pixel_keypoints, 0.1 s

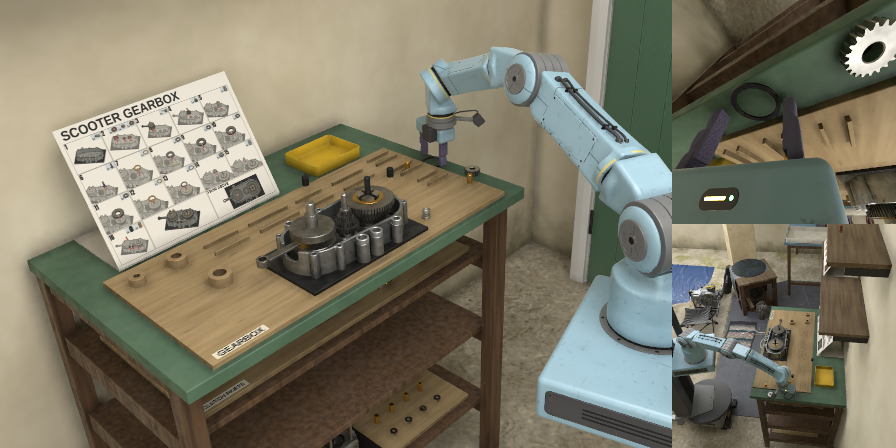R 248 -152 1886, 7 86 51, 46 42 -78, 67. Camera 847, -8 -86 -50

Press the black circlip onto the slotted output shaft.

R602337505592398505613418505
